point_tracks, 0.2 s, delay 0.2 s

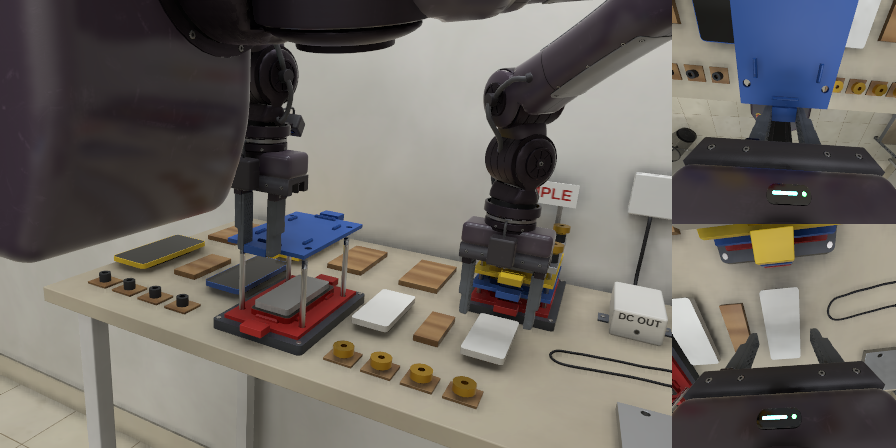R 218 118 720, -6 96 27, 89 18 -43, 74. L -98 24 680, -6 96 28, 89 18 -43, 33. Base. Camera 354, 6 -96 -28
0: (508.6, 225.1, 0.688)
1: (461.1, 301.6, 0.740)
2: (531.6, 318.8, 0.700)
10: (260.0, 148.3, 0.647)
11: (275.7, 245.9, 0.669)
12: (241.4, 237.8, 0.692)
base: (0.000, 0.000, 0.000)

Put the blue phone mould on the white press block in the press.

0: (508.6, 225.2, 0.688)
1: (461.2, 301.8, 0.741)
2: (531.7, 318.8, 0.700)
10: (256.5, 156.4, 0.644)
11: (261.5, 251.5, 0.673)
12: (248.6, 248.4, 0.681)
